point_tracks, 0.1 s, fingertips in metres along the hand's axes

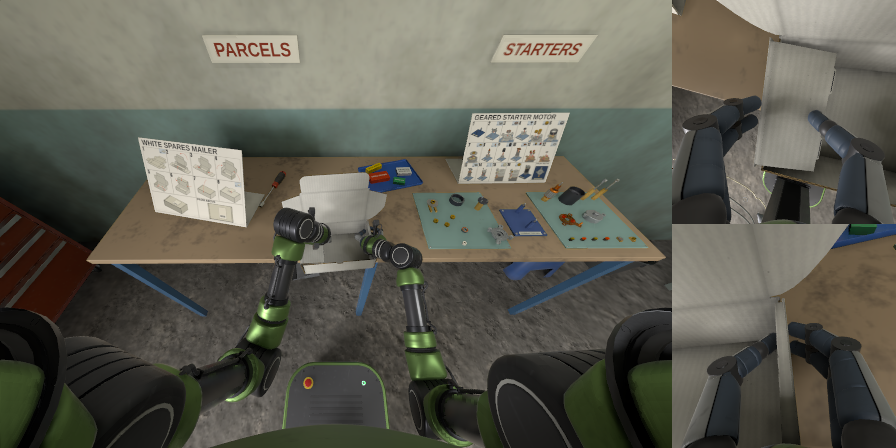R 120 29 857, -6 -32 95, 100 -6 4, 6, tips 0 -12 144, 12 12 146, -12 12 145. L -91 63 767, -26 27 93, 96 1 27, 54, tips 0 36 145, 12 -33 147, -12 -37 146. Base. Head 0 53. Camera 1590, 0 -61 -80
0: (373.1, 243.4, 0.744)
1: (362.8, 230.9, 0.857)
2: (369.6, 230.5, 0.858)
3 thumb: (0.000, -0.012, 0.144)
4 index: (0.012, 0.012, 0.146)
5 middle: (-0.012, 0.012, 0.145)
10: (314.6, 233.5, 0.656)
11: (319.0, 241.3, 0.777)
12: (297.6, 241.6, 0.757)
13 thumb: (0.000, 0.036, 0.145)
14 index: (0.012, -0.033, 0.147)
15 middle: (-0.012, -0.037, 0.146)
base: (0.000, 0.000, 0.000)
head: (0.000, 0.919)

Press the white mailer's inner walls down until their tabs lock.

0: (373.4, 244.4, 0.747)
1: (363.2, 231.4, 0.860)
2: (369.4, 231.0, 0.861)
3 thumb: (0.000, -0.011, 0.144)
4 index: (0.012, 0.011, 0.146)
5 middle: (-0.012, 0.011, 0.145)
10: (314.3, 234.8, 0.658)
11: (320.9, 242.1, 0.782)
12: (294.3, 242.5, 0.756)
13 thumb: (0.000, 0.051, 0.144)
14 index: (0.012, -0.041, 0.147)
15 middle: (-0.012, -0.041, 0.146)
